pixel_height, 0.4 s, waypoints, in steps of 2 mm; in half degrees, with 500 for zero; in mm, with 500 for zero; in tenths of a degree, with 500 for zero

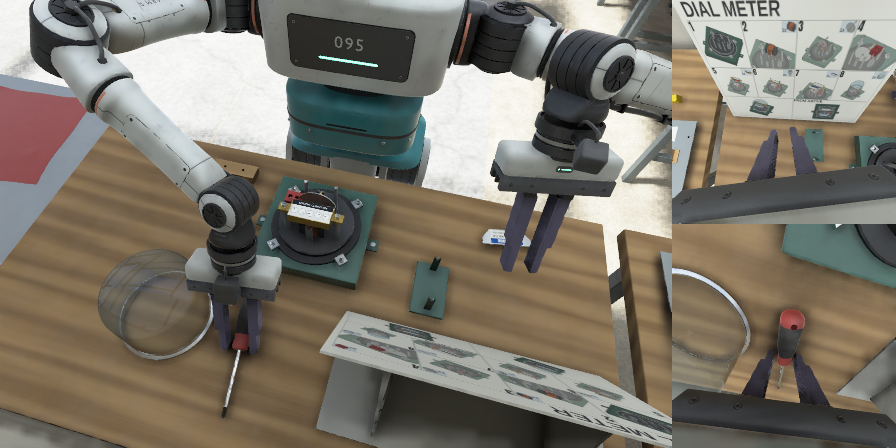R -149 687 215, -6 91 -42, 99 0 -13, 37. L 259 511 274, -2 92 -38, -100 0 6, 22. Base. Camera 1586, 1 84 54, 100 -1 0

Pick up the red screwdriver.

R239341450500500500463 L519260537 B500500500
